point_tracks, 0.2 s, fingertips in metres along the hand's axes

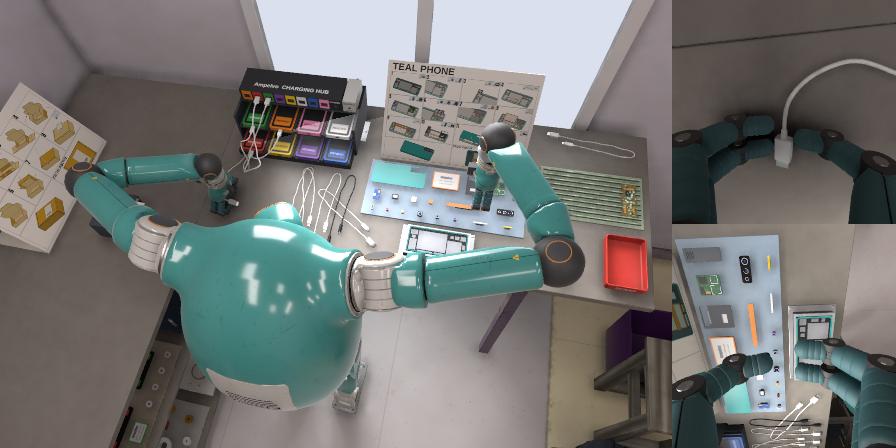R 362 -68 1310, 9 47 88, -21 87 -45, 18, tips 0 -18 129, 12 17 130, -12 17 131. L -327 -68 1600, 5 37 93, 37 -87 33, 17, tips 0 17 129, 12 -16 131, -12 -16 130. Base. Camera 1348, -9 -47 -88
0: (487.3, 168.9, 1.205)
1: (479.8, 189.4, 1.319)
2: (478.6, 202.3, 1.302)
3 thumb: (0.000, -0.018, 0.129)
4 index: (0.012, 0.017, 0.130)
5 middle: (-0.012, 0.017, 0.131)
10: (218.4, 183.7, 1.489)
11: (231.0, 195.8, 1.606)
12: (225.7, 206.0, 1.594)
13 thumb: (0.000, 0.017, 0.129)
14 index: (0.012, -0.016, 0.131)
15 middle: (-0.012, -0.016, 0.130)
base: (0.000, 0.000, 0.000)

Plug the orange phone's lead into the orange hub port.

0: (487.3, 169.0, 1.205)
1: (479.8, 189.4, 1.319)
2: (478.5, 202.4, 1.302)
3 thumb: (0.000, -0.019, 0.129)
10: (218.1, 184.2, 1.488)
11: (231.2, 195.4, 1.606)
12: (225.8, 206.0, 1.595)
13 thumb: (0.000, 0.018, 0.130)
14 index: (0.012, -0.018, 0.130)
15 middle: (-0.012, -0.018, 0.131)
